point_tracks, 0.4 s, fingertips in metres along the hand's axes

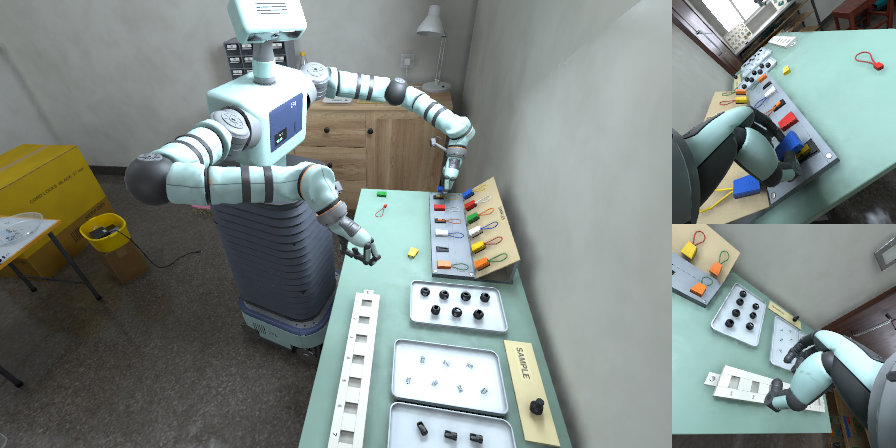R 50 81 742, 6 78 62, 81 32 -49, 16, tips 14 19 91, 14 60 92, 5 36 62. L 362 -110 1147, -9 77 63, 17 -61 77, 8, tips 15 -24 90, 15 -52 92, 5 -37 54. Base. Camera 688, -6 -78 -62
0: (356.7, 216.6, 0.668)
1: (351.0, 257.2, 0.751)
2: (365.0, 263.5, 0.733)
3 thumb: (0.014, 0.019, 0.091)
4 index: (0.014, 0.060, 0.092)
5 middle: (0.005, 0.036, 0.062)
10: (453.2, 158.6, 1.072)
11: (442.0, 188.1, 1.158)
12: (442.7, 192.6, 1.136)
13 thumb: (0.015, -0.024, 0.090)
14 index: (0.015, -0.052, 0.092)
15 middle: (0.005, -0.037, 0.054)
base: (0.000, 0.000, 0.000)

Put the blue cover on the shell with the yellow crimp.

0: (356.6, 216.6, 0.668)
1: (350.8, 257.2, 0.751)
2: (365.0, 263.6, 0.733)
10: (451.1, 162.6, 1.083)
11: (440.2, 192.3, 1.166)
12: (440.5, 195.5, 1.150)
13 thumb: (0.016, -0.034, 0.086)
14 index: (0.017, -0.042, 0.086)
